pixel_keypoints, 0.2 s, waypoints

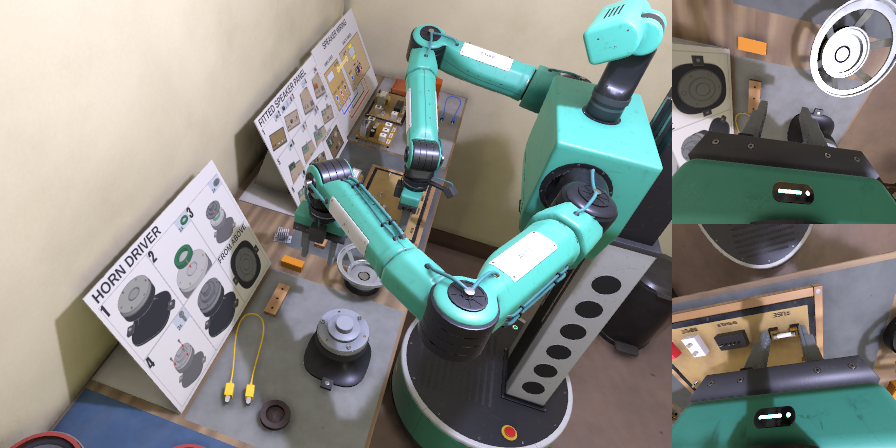R 183 -10 1389, -12 73 67, -31 61 -73, 42. L -39 66 1129, -13 73 67, 95 29 -14, 48. Base. Camera 950, 12 -73 -67

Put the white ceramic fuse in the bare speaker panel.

R577440499 L487483500496551500467537500
